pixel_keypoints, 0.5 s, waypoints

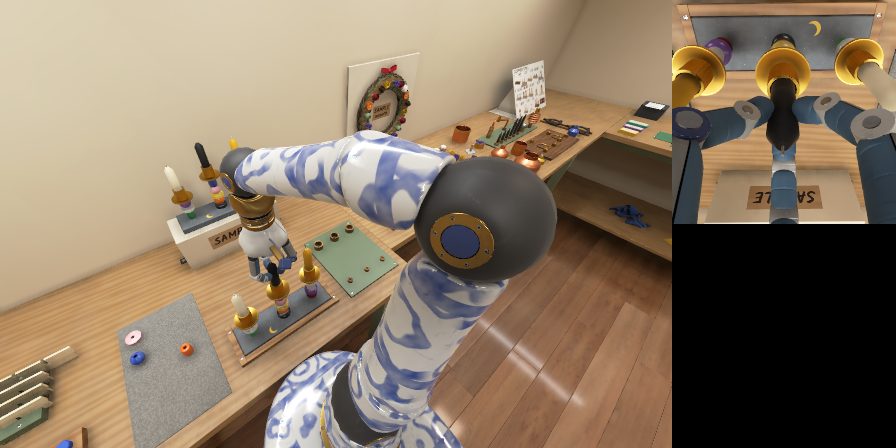R -141 101 575, -1 72 69, -99 7 -9, 15, tips 0 -16 145, 13 7 145, -13 7 146. Base. Camera 682, 0 -72 -69

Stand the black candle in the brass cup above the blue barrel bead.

R425510500445566500426568499t500496501i504502501m497502501 B500500500
